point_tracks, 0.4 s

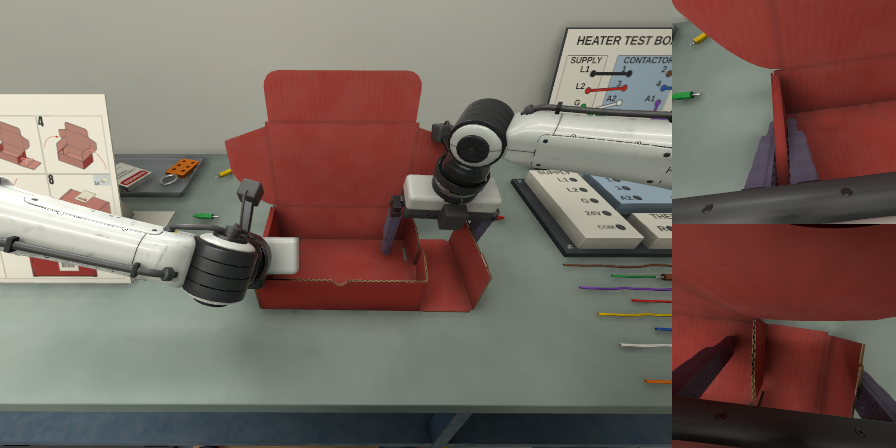R 160 43 576, -3 57 82, 100 4 1, 125. L -114 39 576, 1 -2 100, 100 0 -1, 10. Base. Head 0 42. Camera 433, 0 -75 -67
0: (442.8, 206.1, 0.478)
1: (383.0, 244.8, 0.575)
2: (461.5, 248.1, 0.576)
10: (255.8, 251.7, 0.456)
11: (281.1, 244.4, 0.576)
12: (264.8, 244.4, 0.576)
base: (0.000, 0.000, 0.000)
head: (0.001, 0.734)

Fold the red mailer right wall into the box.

0: (449.0, 193.5, 0.466)
1: (380.4, 231.5, 0.557)
2: (457.8, 241.2, 0.570)
10: (257.2, 262.6, 0.474)
11: (279.8, 250.5, 0.594)
12: (264.2, 250.5, 0.594)
